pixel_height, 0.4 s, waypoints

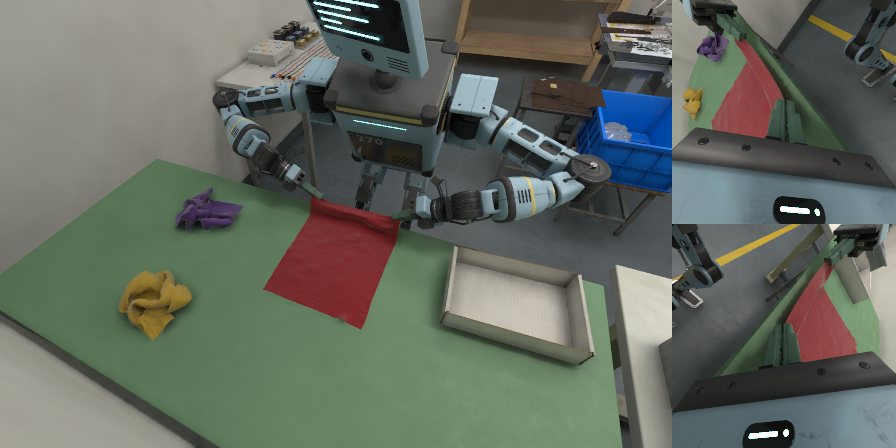R -93 694 769, 77 55 -32, 28 -75 -61, 2. L 149 692 658, -75 55 36, 64 74 21, 2. Base. Camera 751, -4 73 68, 100 5 0

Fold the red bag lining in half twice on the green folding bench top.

R305193127551532446498 L393217128574464498498 B500500500
